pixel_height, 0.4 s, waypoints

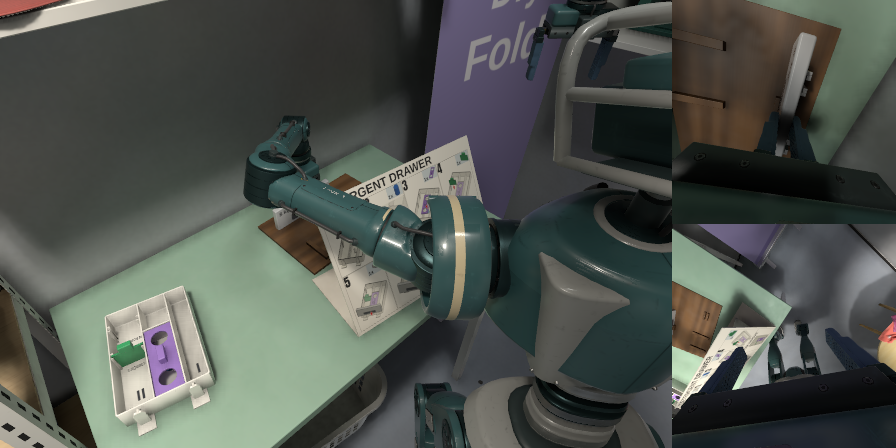R 437 348 790, 0 100 0, 100 0 -8, 110. L -125 692 850, -2 100 0, -68 -1 73, 16. Base. Camera 761, -3 69 73, 100 5 0

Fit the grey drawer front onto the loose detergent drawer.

L301192081500500500484 B500500500
